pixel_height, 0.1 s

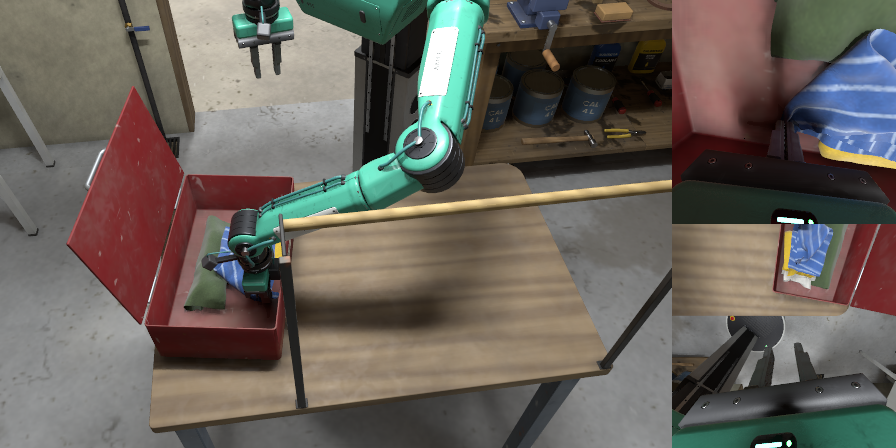R -145 727 1022, -1 100 0, -95 -1 -31, 30. L -153 1072 693, 8 100 -3, 4 3 100, 2. Base. Camera 1091, 0 77 64, 100 0 0

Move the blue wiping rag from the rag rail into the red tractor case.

R266069364 L265292027500500500501 B500500500
